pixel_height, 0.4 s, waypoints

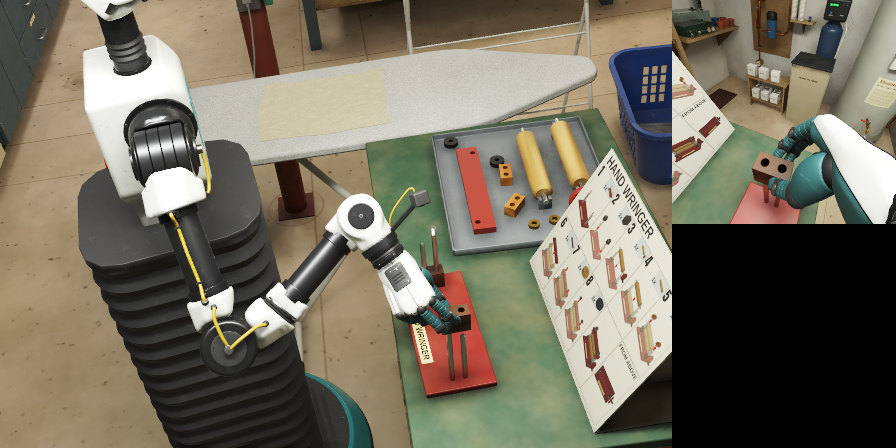R 39 1097 973, 52 85 6, 15 -2 -99, 21, tips 15 27 125, 24 63 125, 6 62 125, -10 42 56, -22 42 51. Base. Camera 1291, -9 66 74, 99 14 0

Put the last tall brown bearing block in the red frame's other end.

R449343117500500500485t501521494i499492497m500488494r499500501l500500500 B500500500
